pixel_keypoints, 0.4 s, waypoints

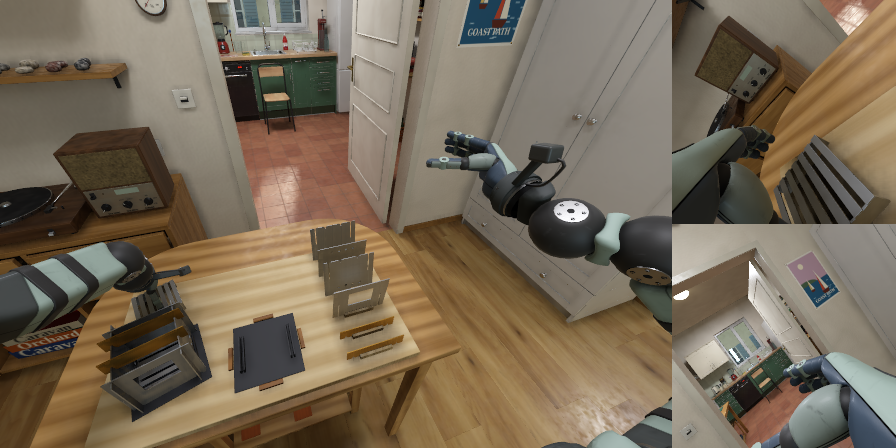R 176 -122 440, -83 -35 44, 55 -59 59, 81, tips 13 -10 103, 18 89 104, 3 90 105, -11 90 102. L -453 168 672, -10 77 63, 62 54 -57, 81, tips 13 25 94, 18 -104 94, 3 -105 96, -11 -105 92. Base. Camera 644, 0 -77 -63

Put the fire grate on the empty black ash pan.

R688416500595408500615370500 L312570549t500500500i500499500m500500500r500500500 B500500500
